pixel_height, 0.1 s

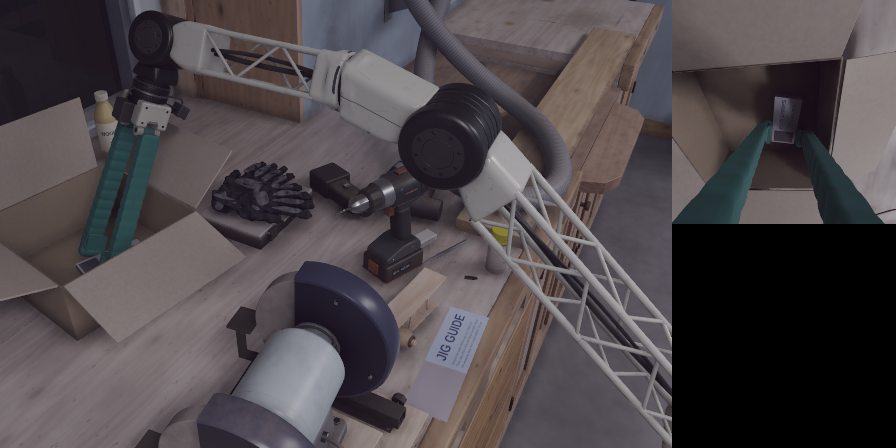R -434 751 968, -35 89 -30, 64 0 -77, 55. Camera 822, 0 57 82, 100 0 0

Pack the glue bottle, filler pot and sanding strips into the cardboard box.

R104262051500500500491
